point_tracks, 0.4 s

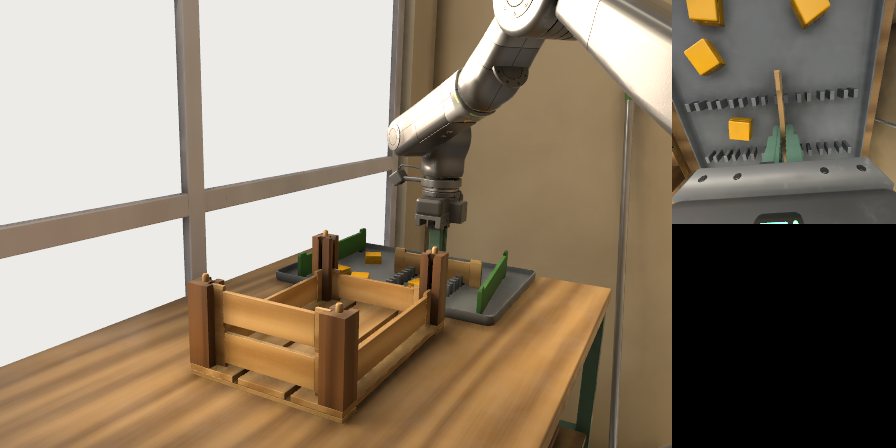R 181 67 1052, -2 98 21, 52 -17 84, 5. Base. Camera 331, 2 -98 -22
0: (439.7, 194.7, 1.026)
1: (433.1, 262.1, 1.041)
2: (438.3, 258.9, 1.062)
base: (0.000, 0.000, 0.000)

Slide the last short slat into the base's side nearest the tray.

0: (440.4, 189.1, 1.024)
1: (434.2, 256.4, 1.042)
2: (438.4, 253.9, 1.058)
